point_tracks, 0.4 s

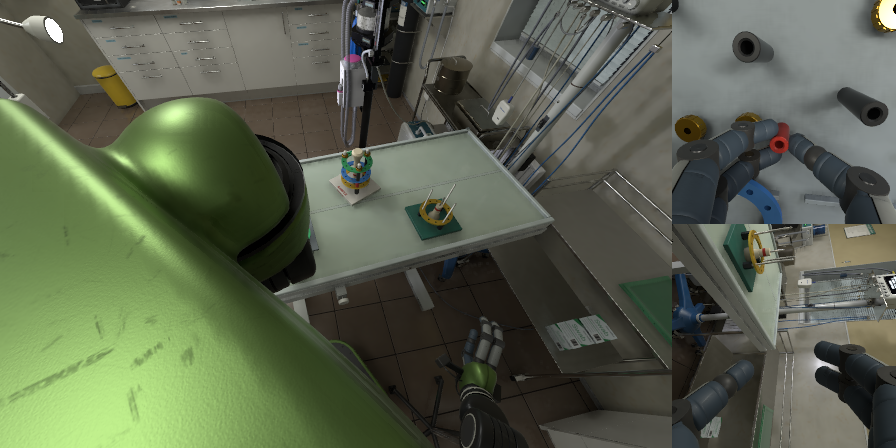R 341 251 571, 46 -64 62, 8 -67 -74, 49, tips 0 -34 145, 12 33 146, -12 33 146. L -319 -105 992, 2 61 79, -24 -77 59, 5, tips 0 11 146, 12 -13 147, -12 -9 147. Base. Head 52 57. Camera 812, 0 -55 -84
0: (474.7, 382.7, 0.496)
1: (472.4, 334.3, 0.596)
2: (487.9, 324.2, 0.545)
3: (0.000, -0.034, 0.145)
4: (0.012, 0.033, 0.146)
5: (-0.012, 0.033, 0.146)
10: (248.1, 174.9, 0.897)
11: (256.9, 195.1, 1.000)
12: (257.2, 199.4, 0.985)
13: (0.000, 0.011, 0.146)
14: (0.012, -0.013, 0.147)
15: (-0.012, -0.009, 0.147)
base: (0.000, 0.000, 0.000)
head: (0.907, 0.987)

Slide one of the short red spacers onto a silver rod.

0: (474.7, 382.7, 0.496)
1: (472.3, 334.2, 0.596)
2: (487.9, 324.2, 0.545)
10: (247.1, 172.5, 0.887)
11: (256.1, 193.7, 0.988)
12: (256.4, 197.1, 0.976)
13: (0.000, 0.006, 0.144)
14: (0.012, -0.009, 0.145)
15: (-0.012, -0.007, 0.146)
